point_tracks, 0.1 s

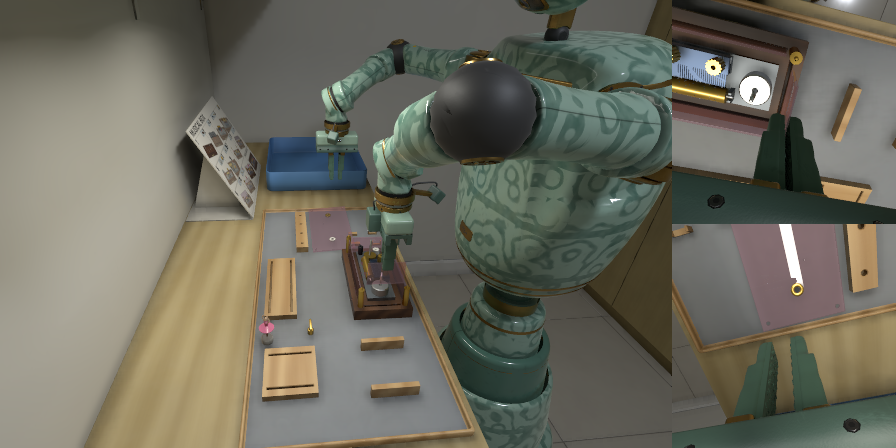R -1 -139 1124, -3 87 49, -99 3 -10, 13. L 98 73 757, -2 87 49, 10 49 -87, 2. Base. Camera 570, 3 -87 -49
0: (335.9, 132.1, 1.065)
1: (340.5, 173.7, 1.126)
2: (328.9, 173.9, 1.122)
10: (392.5, 205.2, 0.698)
11: (387.7, 264.7, 0.748)
12: (385.3, 258.1, 0.767)
base: (0.000, 0.000, 0.000)

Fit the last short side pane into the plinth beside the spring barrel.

10: (391.3, 210.2, 0.703)
11: (386.5, 268.7, 0.753)
12: (384.3, 262.7, 0.771)
